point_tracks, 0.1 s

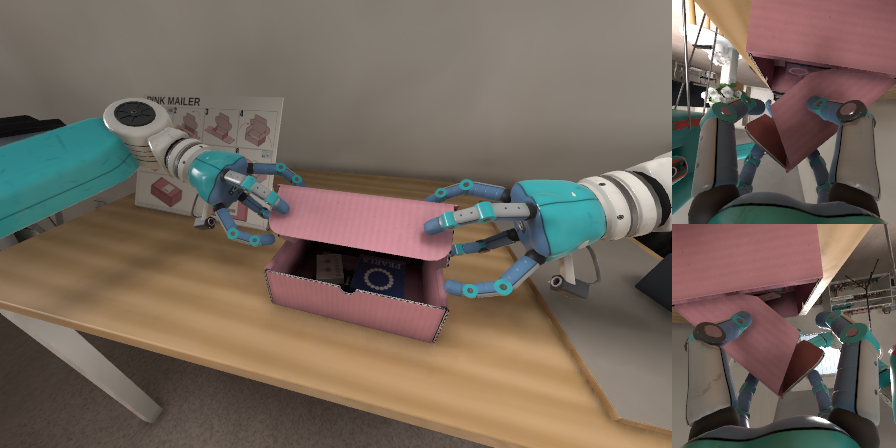R 127 20 266, -86 26 43, -50 -34 -80, 91, tips 0 -52 123, 52 0 123, 0 52 124, -51 0 123. L -74 -12 310, 86 51 2, -16 24 96, 67, tips 0 41 123, 35 0 122, 0 -39 122, -45 0 123. Base. Head 10 33. Camera 1044, 0 -84 -55
0: (577.3, 211.7, 0.214)
1: (447.1, 250.8, 0.310)
2: (436.0, 224.4, 0.221)
3: (0.000, -0.052, 0.123)
4: (0.052, 0.000, 0.123)
5: (0.000, 0.052, 0.124)
6: (-0.051, 0.000, 0.123)
10: (206.3, 169.7, 0.309)
11: (283.3, 222.0, 0.352)
12: (278.9, 204.5, 0.269)
13: (0.000, 0.041, 0.123)
14: (0.035, 0.000, 0.122)
15: (0.000, -0.039, 0.122)
16: (-0.045, 0.000, 0.123)
base: (0.000, 0.000, 0.000)
head: (0.173, 0.581)

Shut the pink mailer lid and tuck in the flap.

0: (581.1, 221.9, 0.203)
1: (451.0, 255.6, 0.312)
2: (428.7, 242.3, 0.222)
3: (0.000, -0.055, 0.124)
4: (0.054, 0.000, 0.123)
5: (0.000, 0.054, 0.123)
6: (-0.054, 0.000, 0.123)
10: (200.7, 176.1, 0.298)
11: (280.3, 227.0, 0.366)
12: (278.8, 218.5, 0.261)
13: (0.000, 0.054, 0.124)
14: (0.053, 0.000, 0.124)
15: (0.000, -0.053, 0.123)
16: (-0.054, 0.000, 0.123)
